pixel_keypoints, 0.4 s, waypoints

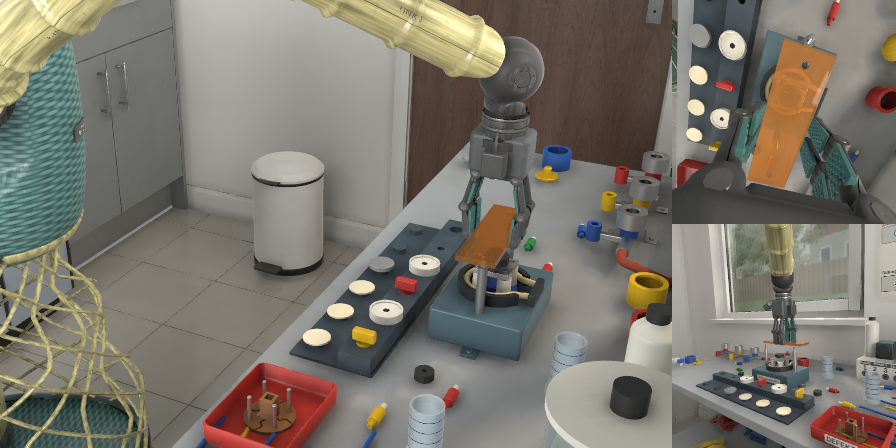R 227 4 1284, -1 89 45, 90 20 -38, 55. Camera 747, 1 -90 -45

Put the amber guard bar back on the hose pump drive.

R664389501633498500679512502
